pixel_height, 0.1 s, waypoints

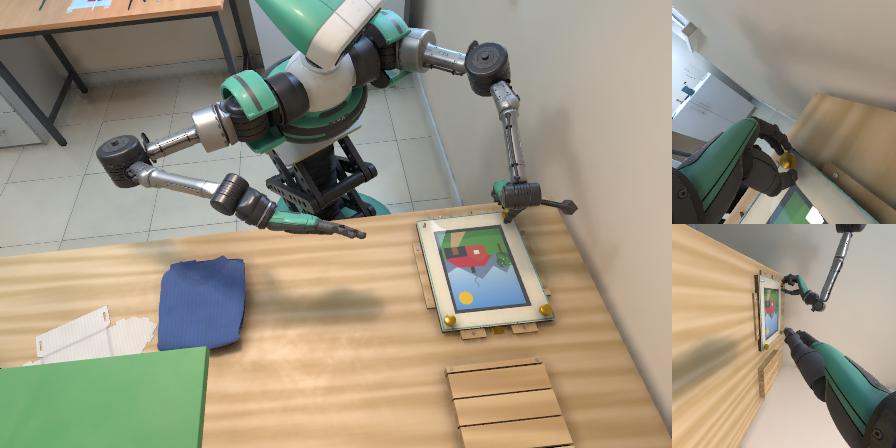R -82 733 407, 34 64 -69, 90 -1 43, 30, tips 55 104 74, 27 144 97, 5 153 102, -18 145 97, -40 123 85. L 388 883 624, 0 100 1, -33 1 -94, 29, tips 15 -25 124, 24 -69 125, 6 -69 126, -10 -40 66, -21 -39 59. Base. Camera 922, -5 82 57, 100 6 0

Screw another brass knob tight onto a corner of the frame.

R317263190501500500499t500500500i500500499m500500500r500498501l500501499 L507212038500501499495t500495500i500504500m500506499r500500499l501500499 B500500500
